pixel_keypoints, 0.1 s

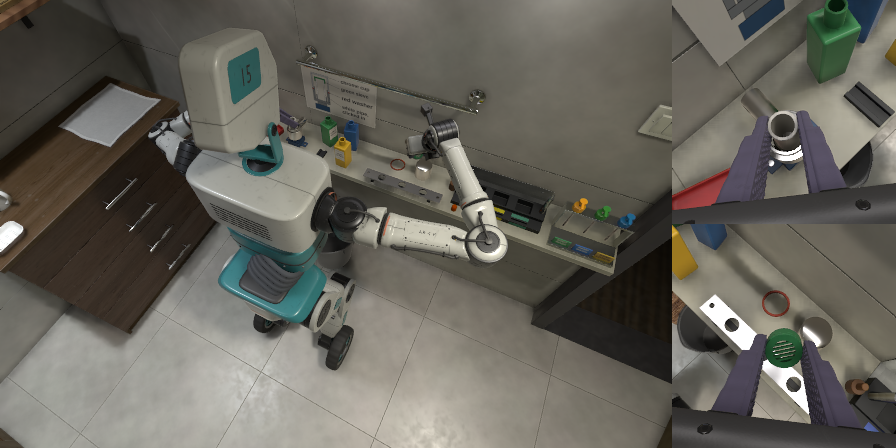R 261 -226 1190, -2 0 100, 99 -16 2, 36. L -168 -394 1438, 57 16 80, 46 75 -48, 27. Base. Camera 1111, -6 -53 -85

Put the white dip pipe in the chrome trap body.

R591380502574394502588391502 L436336518458360520455352516 B500500500
